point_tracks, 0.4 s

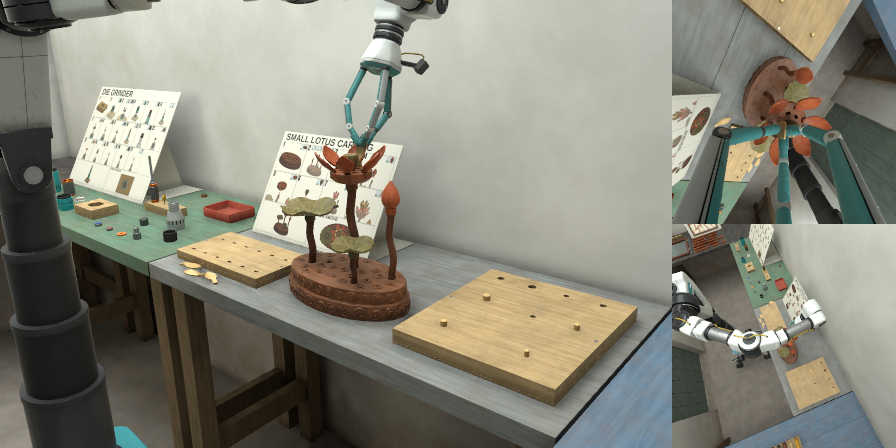R 51 -168 1225, -25 97 1, -63 -16 -76, 1, tips 0 -13 198, 4 1 200, -4 1 200. Base. Camera 543, -4 -95 -31
0: (375.3, 81.9, 1.224)
1: (363.5, 141.1, 1.233)
2: (357.2, 138.4, 1.217)
3: (0.000, -0.013, 0.198)
4: (0.004, 0.001, 0.200)
5: (-0.004, 0.001, 0.200)
base: (0.000, 0.000, 0.000)

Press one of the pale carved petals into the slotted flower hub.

0: (374.4, 87.4, 1.226)
1: (364.3, 147.1, 1.239)
2: (354.7, 143.1, 1.215)
3: (0.000, -0.001, 0.194)
4: (-0.015, -0.009, 0.190)
5: (0.016, -0.009, 0.190)
